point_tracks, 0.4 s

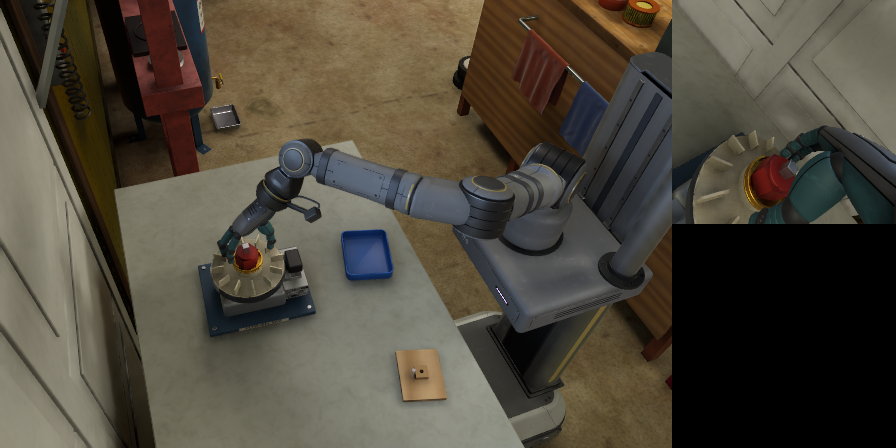R -161 51 1108, -7 67 74, -90 28 -33, 66, tips 12 0 104, 18 78 105, 3 79 105. Base. Camera 1011, 4 -65 -76
0: (246.5, 205.8, 1.019)
1: (270.7, 243.4, 1.122)
2: (227.5, 256.8, 1.093)
3: (0.012, 0.000, 0.104)
4: (0.018, 0.078, 0.105)
5: (0.003, 0.079, 0.105)
base: (0.000, 0.000, 0.000)

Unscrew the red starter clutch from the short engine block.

0: (249.2, 207.3, 1.015)
1: (276.3, 246.8, 1.114)
2: (230.5, 253.7, 1.098)
5: (0.003, 0.078, 0.105)
